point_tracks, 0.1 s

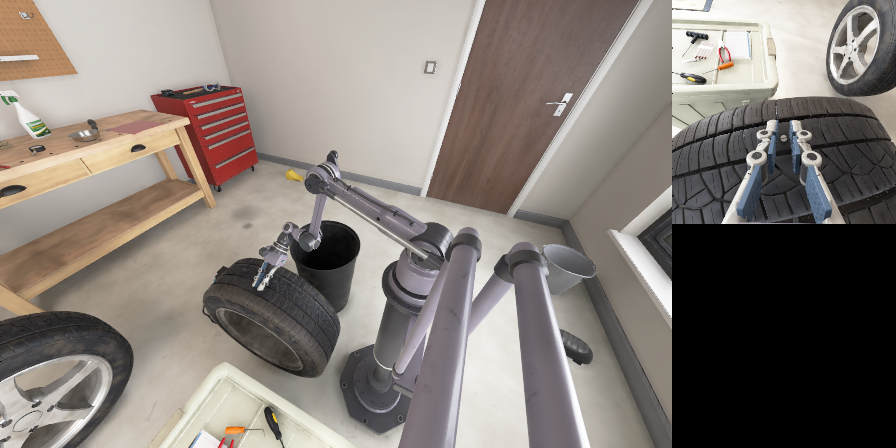R -289 226 847, -49 87 -5, -82 -44 37, 14. Camera 1396, 0 -76 -64
0: (274.6, 255.0, 0.853)
1: (261.7, 285.3, 0.841)
2: (255.4, 280.5, 0.853)

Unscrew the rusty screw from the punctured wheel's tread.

0: (275.7, 255.9, 0.857)
1: (261.8, 285.8, 0.843)
2: (255.9, 280.7, 0.856)
